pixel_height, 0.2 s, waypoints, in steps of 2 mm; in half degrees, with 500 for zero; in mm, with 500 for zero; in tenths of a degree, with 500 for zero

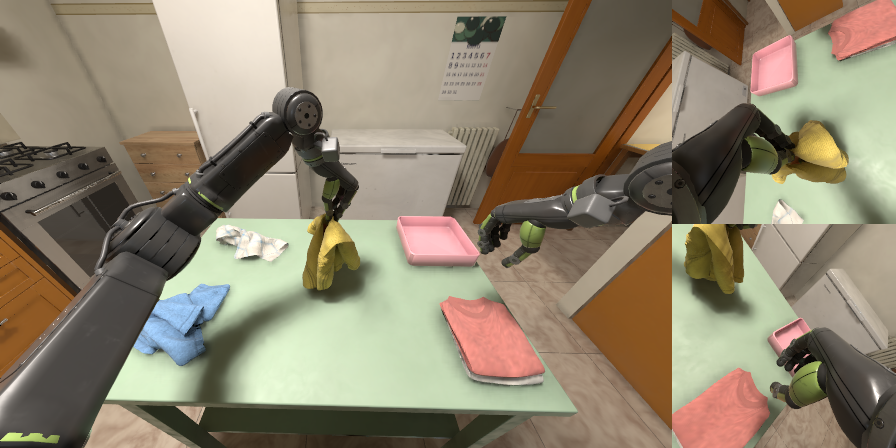R 303 291 309, 0 100 1, -42 -1 91, 24, tips 15 27 124, 21 66 126, 4 67 126, -13 67 121, -28 69 109. L -7 278 418, -22 97 -6, -87 -22 -44, 0, tips 14 -39 125, 21 -51 126, 4 -50 125, -13 -48 122, -28 -49 109. Base. Camera 1306, 0 58 81, 100 0 0

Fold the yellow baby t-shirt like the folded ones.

R497253507500499500501t500500500i501500500m500500499r500500500l500500500 L332213515498534508500t507458476i497525487m500510494r500500500l500499500 B499500500
